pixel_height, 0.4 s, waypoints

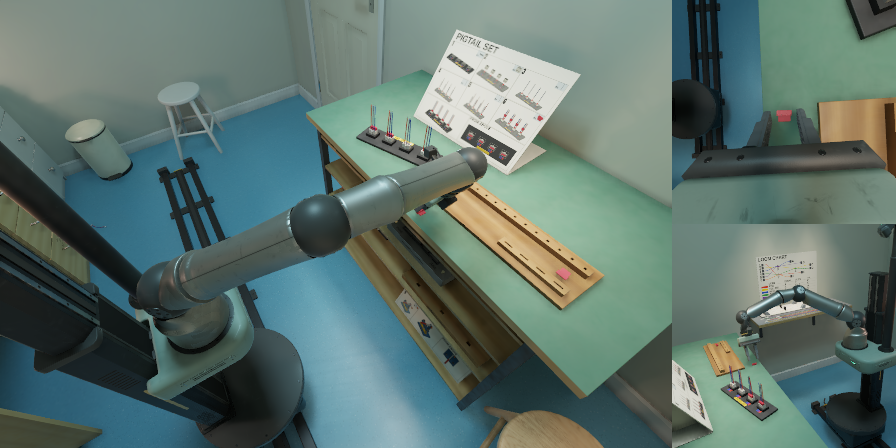R 194 657 597, -21 90 37, 85 -2 53, 36. Base. Camera 697, -6 77 64, 100 8 0

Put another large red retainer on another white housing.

R421202040454503475500 B500500500
